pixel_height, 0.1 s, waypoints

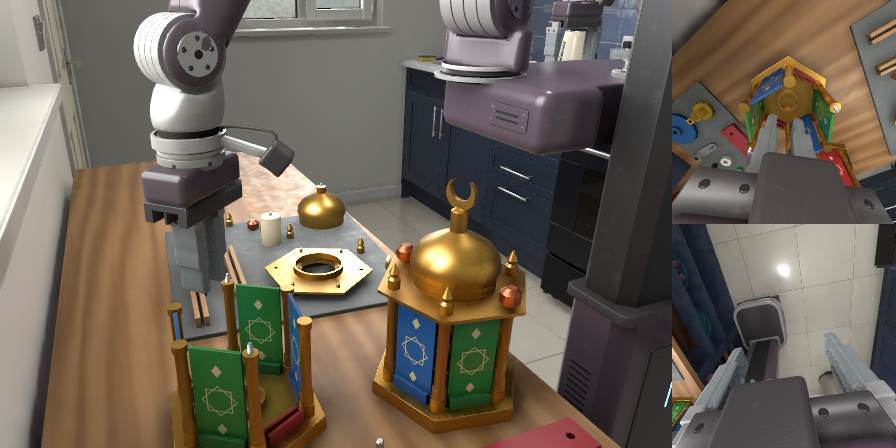R 506 136 1221, 0 100 0, 92 0 39, 94. L -139 269 505, 0 100 -1, 38 1 92, 18. Base. Camera 464, 0 39 92, 100 0 0

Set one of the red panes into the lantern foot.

R569062328500500500500 L194234194500525500500 B500500500
